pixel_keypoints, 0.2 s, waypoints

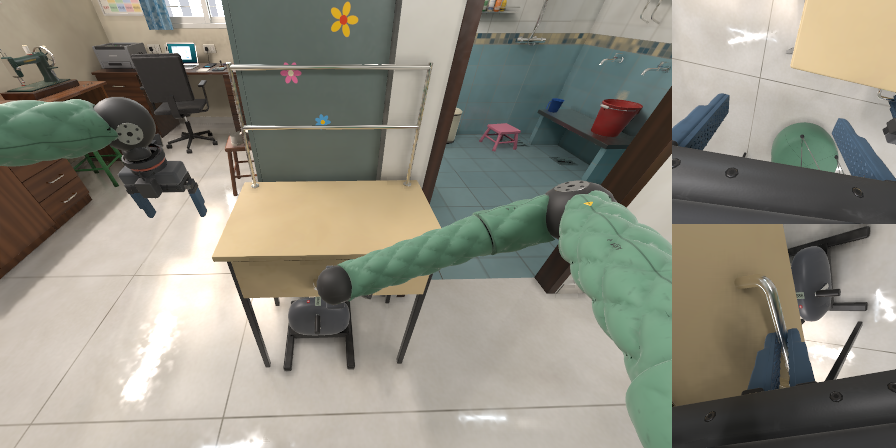R -5 196 830, -2 26 96, 3 96 -26, 10. L -366 -30 625, 0 69 73, 100 -2 2, 108. Base. Head 0 39. Camera 1366, 0 -77 -64

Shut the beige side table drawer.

R498591503497588501498599504 L315414500 B500500500
